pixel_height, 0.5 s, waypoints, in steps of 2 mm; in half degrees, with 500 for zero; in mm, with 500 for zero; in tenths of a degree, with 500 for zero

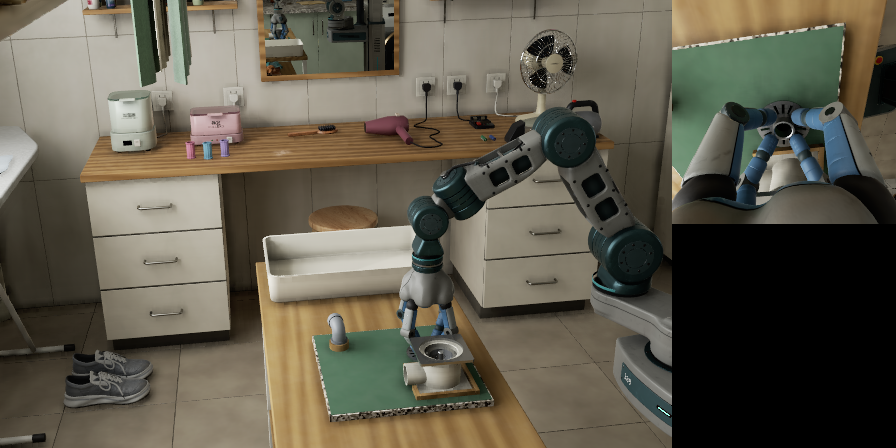R 160 815 1460, 1 100 -2, 72 -2 -70, 33, tips 0 -27 158, 27 0 157, 0 25 157, -26 0 158. Base. Camera 1675, -1 36 93, 100 3 0

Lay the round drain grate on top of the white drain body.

R426342428501500501494t500505499i490500500m500500500r501500500 B500500500
